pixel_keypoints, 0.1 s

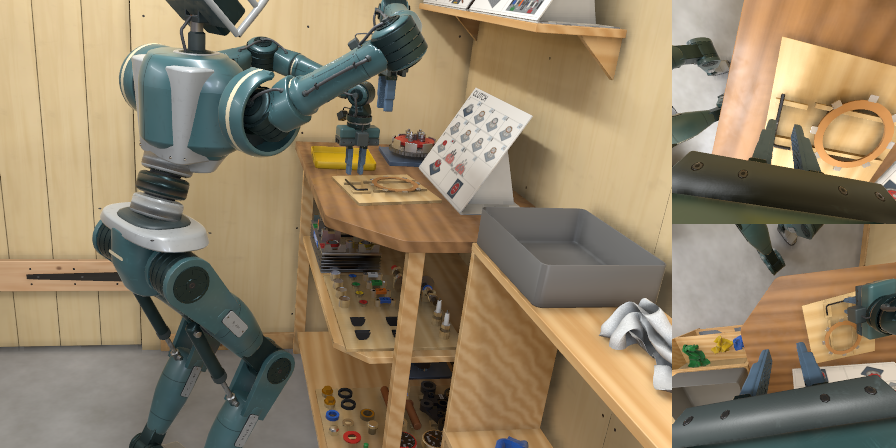R 116 -283 1550, -7 94 34, -27 -35 90, 35. L 51 -149 1799, -8 93 36, 95 -4 30, 22. Base. Camera 1388, 7 -93 -35

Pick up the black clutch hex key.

R553243500552324500544318500 L521354500 B500500500
